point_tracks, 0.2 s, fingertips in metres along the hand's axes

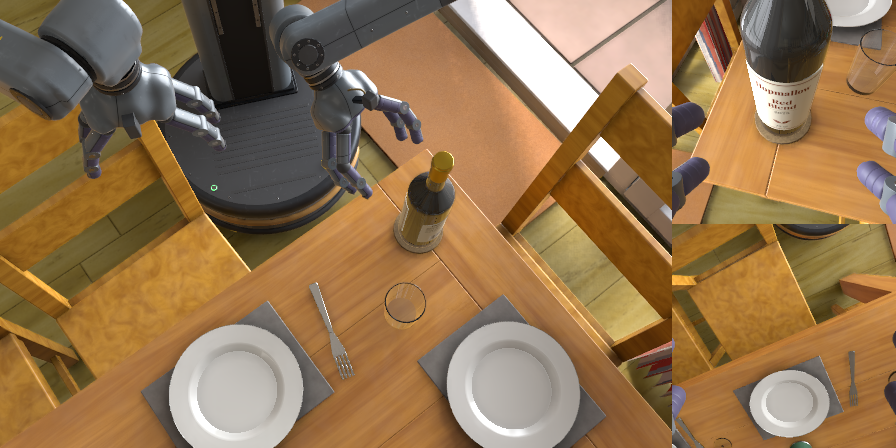R -254 -114 984, -1 33 94, 97 -22 8, 151, tips 22 -87 176, 22 87 176, -22 87 176, -22 -87 176. L 80 -109 1216, 53 68 52, -66 71 -25, 114, tips 22 67 176, 22 -66 176, -22 -67 176, -22 67 176. Camera 1282, 1 -33 -94
0: (129.3, 98.2, 0.871)
1: (90.8, 154.2, 0.977)
2: (213.1, 128.0, 0.992)
3 thumb: (0.022, -0.087, 0.176)
4 index: (0.022, 0.087, 0.176)
5 middle: (-0.022, 0.087, 0.176)
6 ring: (-0.022, -0.087, 0.176)
10: (345.5, 106.3, 1.154)
11: (356.4, 186.5, 1.199)
12: (406.4, 133.3, 1.233)
13 thumb: (0.022, 0.067, 0.176)
14 index: (0.022, -0.066, 0.176)
15 middle: (-0.022, -0.067, 0.176)
16 ring: (-0.022, 0.067, 0.176)

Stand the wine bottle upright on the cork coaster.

0: (129.4, 98.2, 0.871)
1: (90.9, 154.2, 0.977)
2: (213.2, 128.0, 0.992)
10: (344.9, 105.8, 1.153)
11: (355.5, 186.1, 1.199)
12: (405.6, 132.2, 1.234)
14 index: (0.022, -0.067, 0.176)
